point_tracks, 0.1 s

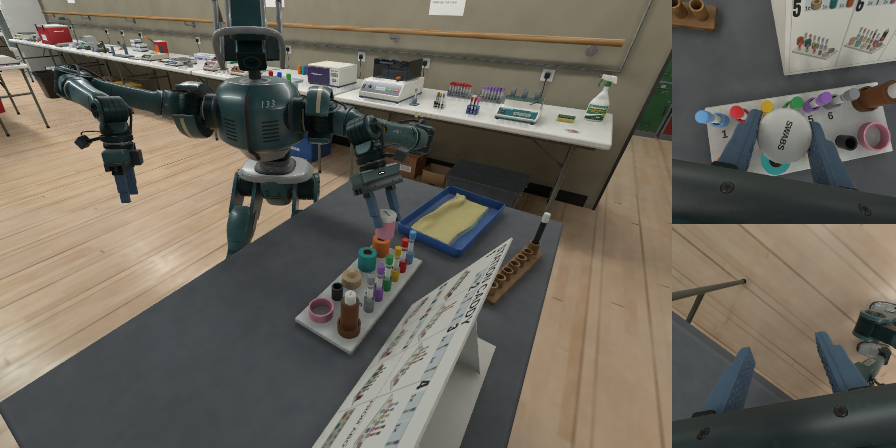R -541 -79 878, -3 92 39, -26 -38 89, 60. L 118 -11 775, 28 95 11, -83 30 -46, 44. Base. Camera 1333, 1 -84 -55
0: (118.0, 146.6, 0.831)
1: (123.8, 197.8, 0.842)
2: (132.5, 188.5, 0.913)
10: (372.6, 167.9, 0.761)
11: (375.5, 222.5, 0.760)
12: (396.6, 214.5, 0.790)
base: (0.000, 0.000, 0.000)

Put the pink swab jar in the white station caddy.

10: (356.8, 174.0, 0.739)
11: (358.7, 230.2, 0.737)
12: (381.1, 222.7, 0.763)
